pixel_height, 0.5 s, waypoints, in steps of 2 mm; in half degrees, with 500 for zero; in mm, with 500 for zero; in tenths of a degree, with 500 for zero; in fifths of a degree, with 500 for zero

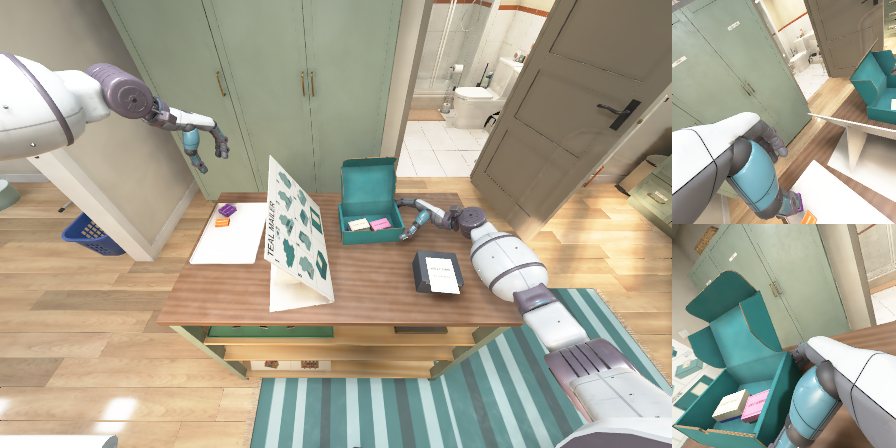R 229 660 631, -86 50 -7, -8 1 100, 119, tips 21 -21 147, 30 142 146, 6 141 148. L -363 391 624, 1 100 2, -36 2 -93, 61, tips 21 -17 153, 30 -98 155, 5 -99 155. Base. Head 0 47. Camera 1547, 0 73 68, 100 0 0

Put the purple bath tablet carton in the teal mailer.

R396220443500500500500t500509503i500495502m499496501 L215183506501519500501t500500500i500500500m500500500 B500500500
